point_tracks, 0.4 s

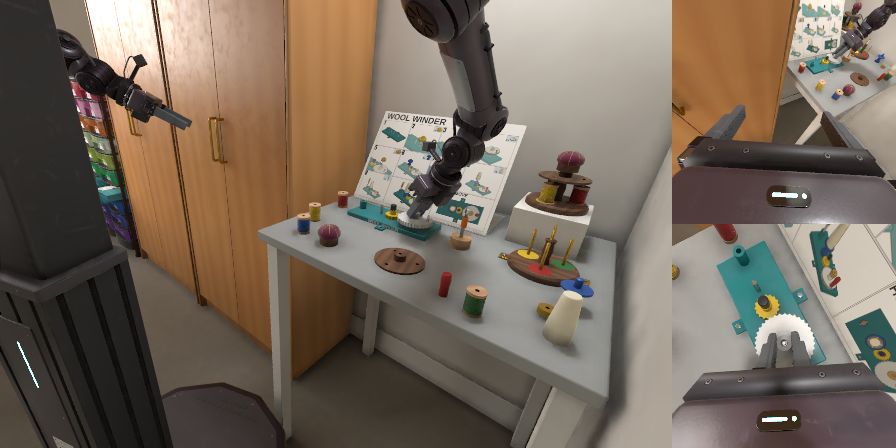R 206 -31 833, -29 59 76, 88 -15 45, 20. L -404 -268 862, 82 40 42, 30 32 -90, 110. Base. Camera 347, 5 -91 -40
0: (439.6, 178.8, 0.743)
1: (408.9, 212.1, 0.824)
2: (420.8, 210.0, 0.842)
10: (134.8, 97.0, 0.812)
11: (180.1, 123.4, 0.804)
12: (186.1, 121.2, 0.921)
base: (0.000, 0.000, 0.000)

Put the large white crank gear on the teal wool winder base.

0: (438.6, 182.5, 0.747)
1: (406.5, 215.7, 0.826)
2: (422.0, 212.9, 0.849)
10: (134.7, 97.1, 0.812)
11: (179.9, 123.4, 0.804)
12: (185.9, 121.2, 0.921)
